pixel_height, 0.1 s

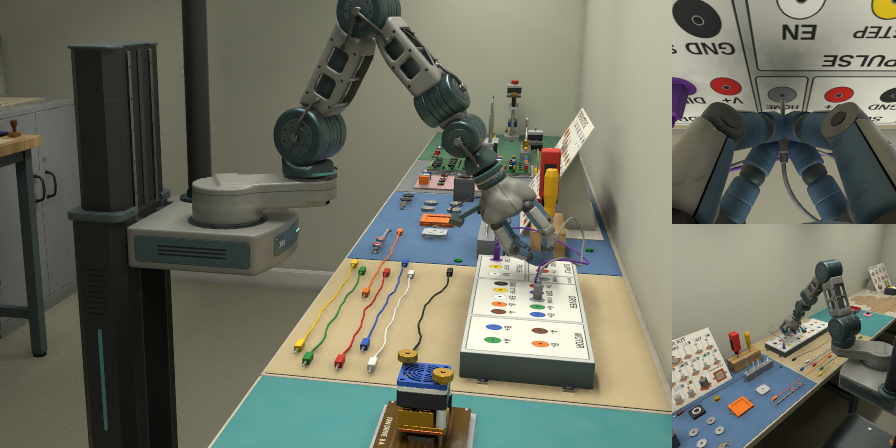R 377 439 1512, 55 83 -11, 72 -40 57, 7, tips 0 -9 157, 9 0 157, 0 17 156, -18 0 156. Base. Camera 525, 0 24 97, 100 -1 0

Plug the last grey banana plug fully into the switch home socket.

R539258080500500500493t500517489i474500481m500476485r524500485 B500500500
